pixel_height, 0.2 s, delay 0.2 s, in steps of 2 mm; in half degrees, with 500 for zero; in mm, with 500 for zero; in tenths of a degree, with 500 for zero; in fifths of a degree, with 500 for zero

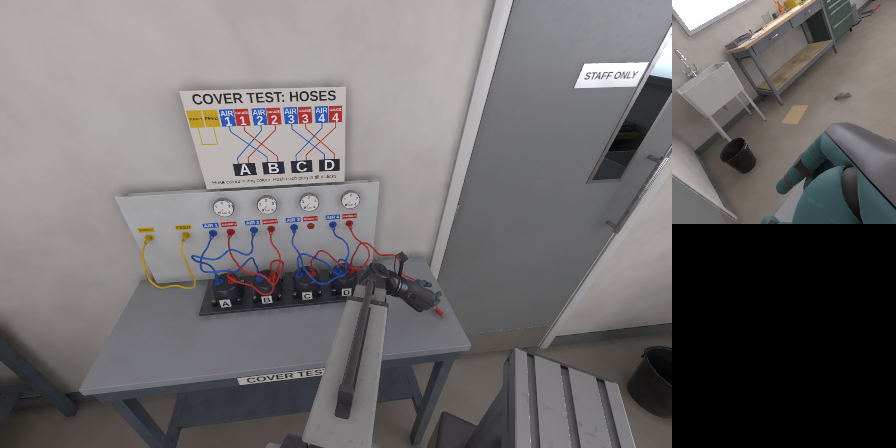R 308 715 653, 62 46 64, 63 20 -75, 8, tips 15 29 122, 16 67 123, 6 36 87, -9 31 78, -18 32 71. Base. Head -64 35. Camera 1696, 0 58 82, 100 0 0

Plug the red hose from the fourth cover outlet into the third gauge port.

R432292482505533522500t500500500i500500500m500500500r500500500l500500500
